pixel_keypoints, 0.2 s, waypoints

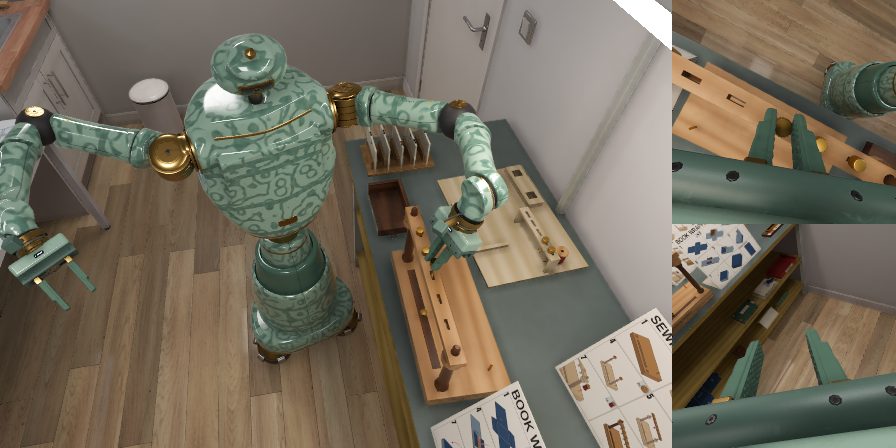R -527 146 909, 65 76 5, -67 60 -43, 46. L 221 83 1009, -34 70 63, -39 -71 58, 17. Base. Camera 1173, -4 -62 -79

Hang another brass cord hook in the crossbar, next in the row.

R203539499257589500227622500 L620513529591559525597573529 B500500500
